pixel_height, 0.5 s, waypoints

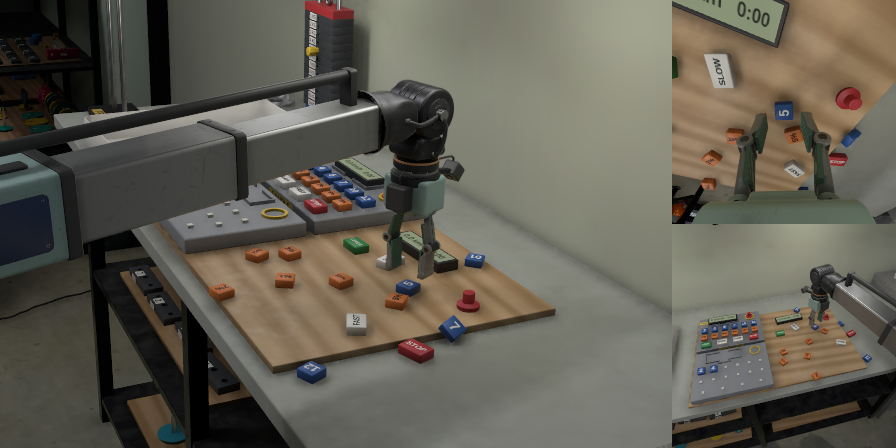R 122 559 1292, 0 100 0, 77 0 -64, 43. Base. Camera 618, 1 36 93, 100 -3 0

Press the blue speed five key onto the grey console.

R409269047500501500500 B500500500
